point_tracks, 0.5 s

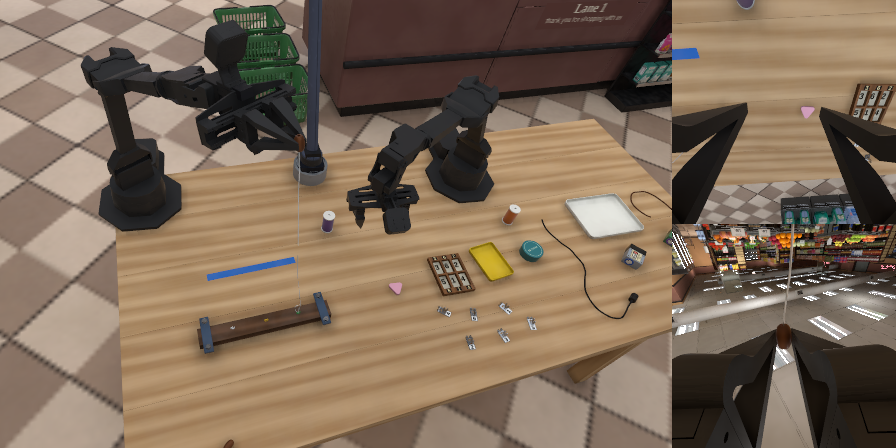R -51 -107 575, 73 46 -50, 68 -49 54, 12. L 91 -1 1042, -9 62 78, 98 -10 19, 66. Camera 973, 12 -63 -77
0: (235.3, 107.0, 0.635)
1: (285.1, 143.2, 0.566)
2: (303.6, 133.2, 0.584)
10: (383.8, 187.3, 0.948)
11: (392.6, 220.9, 1.050)
12: (356.5, 224.7, 1.034)

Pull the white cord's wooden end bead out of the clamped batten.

0: (244.1, 113.4, 0.599)
1: (297.2, 137.5, 0.519)
2: (311.3, 130.3, 0.530)
10: (383.9, 187.2, 0.948)
11: (392.6, 220.8, 1.050)
12: (356.6, 224.7, 1.033)
